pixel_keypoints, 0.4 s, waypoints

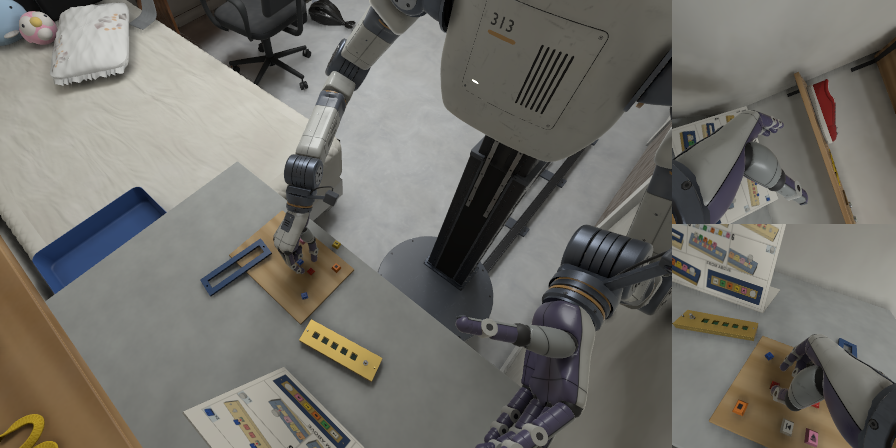R -70 95 894, 32 71 62, -68 63 -37, 15, tips 15 26 124, 15 68 125, 6 43 74, -10 40 67, -21 39 60. L 140 155 352, -98 9 -19, -15 -95 29, 96, tips 15 12 123, 21 -106 124, 4 -106 125, -13 -107 122, -28 -104 102. Base. Camera 1642, -3 -53 -85

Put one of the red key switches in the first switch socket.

R454520540479560538467577536t500500500i500500500m500500500r500500500l500500500 L752712500 B500500500
